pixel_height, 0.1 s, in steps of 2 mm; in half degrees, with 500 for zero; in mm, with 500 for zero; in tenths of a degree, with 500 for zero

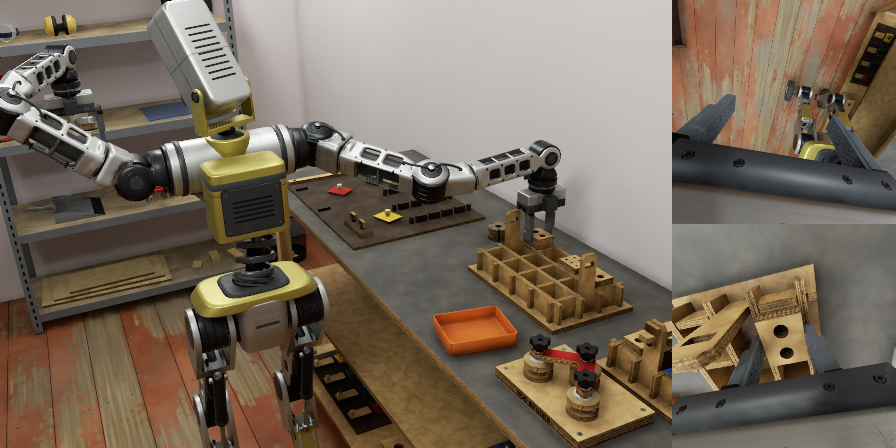R 469 770 1605, 0 100 0, 92 0 38, 47. L -676 492 1697, 0 100 0, 92 0 40, 110. Base. Camera 1713, -2 41 91, 100 6 0

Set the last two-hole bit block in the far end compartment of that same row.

R537239463500500500490 L077140610 B500500500
